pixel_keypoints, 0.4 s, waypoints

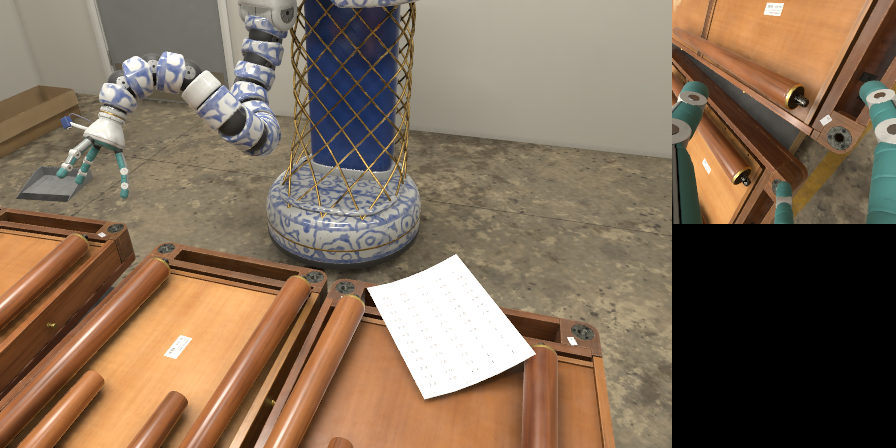R -576 -99 1229, -30 95 -8, 29 17 94, 142, tips 0 -81 147, 71 41 147, -70 41 147. Camera 834, -2 -83 -55

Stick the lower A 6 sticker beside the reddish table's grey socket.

R268326483227385481275412486t500498499i501500500m500500500
